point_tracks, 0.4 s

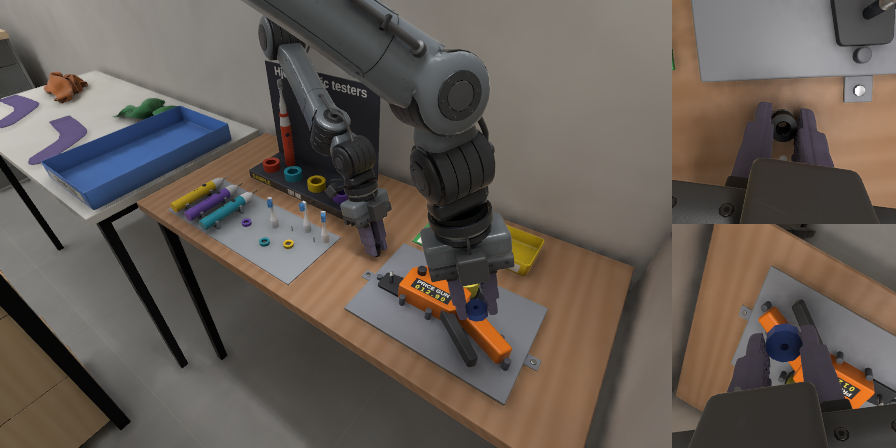R 184 105 508, 31 80 51, -95 22 22, 28. L 88 50 844, 25 88 40, -77 43 -46, 20. Base. Camera 606, -4 -77 -64
0: (461.5, 231.0, 0.446)
1: (492.8, 299.4, 0.503)
2: (455.8, 305.8, 0.513)
10: (362.6, 196.2, 0.796)
11: (368.1, 250.1, 0.835)
12: (381.4, 241.6, 0.853)
base: (0.000, 0.000, 0.000)

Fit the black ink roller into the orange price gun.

0: (461.6, 231.0, 0.446)
1: (488.9, 300.1, 0.504)
2: (459.6, 305.1, 0.512)
10: (362.6, 185.8, 0.779)
11: (368.9, 240.8, 0.819)
12: (381.1, 233.2, 0.836)
